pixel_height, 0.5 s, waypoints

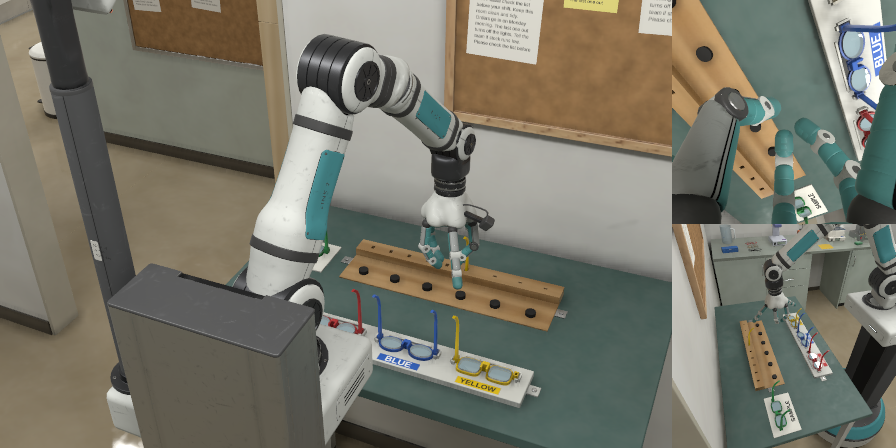R 169 991 1363, -3 99 -12, -96 0 26, 21, tips 0 -18 146, 113 -37 129, 11 15 146, -11 15 146, -111 -36 131. Base. Camera 1146, -3 55 84, 100 5 0

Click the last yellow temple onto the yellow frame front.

R464220152502499497501t500500500i500500500m500500500r500500500l498500498 B500500500
